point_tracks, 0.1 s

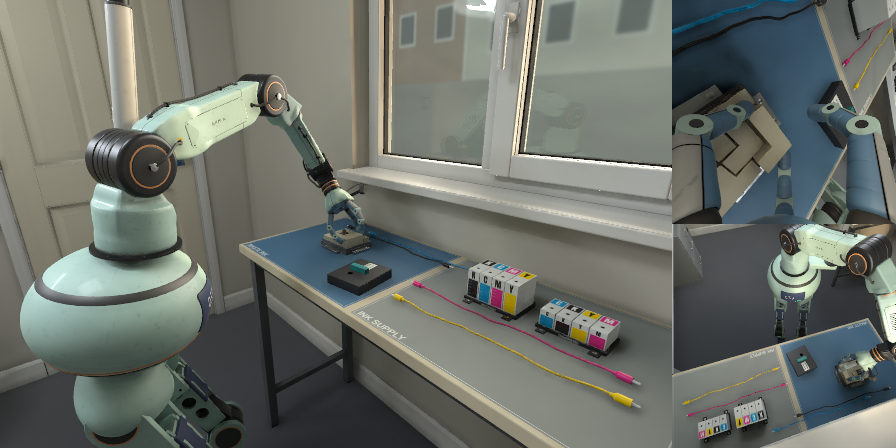R 59 26 1184, 45 85 -27, -46 -3 -89, 74, tips 0 -47 147, 33 19 146, -43 26 146. Base. Camera 458, -3 -95 -31
0: (336.4, 199.2, 1.216)
1: (359.8, 231.5, 1.225)
2: (347.3, 231.1, 1.142)
3: (0.000, -0.047, 0.147)
4: (0.033, 0.019, 0.146)
5: (-0.043, 0.026, 0.146)
base: (0.000, 0.000, 0.000)

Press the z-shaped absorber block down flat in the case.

0: (336.4, 198.6, 1.215)
1: (360.4, 231.0, 1.228)
2: (346.7, 230.4, 1.138)
3: (0.000, -0.052, 0.147)
4: (0.038, 0.022, 0.146)
5: (-0.047, 0.028, 0.146)
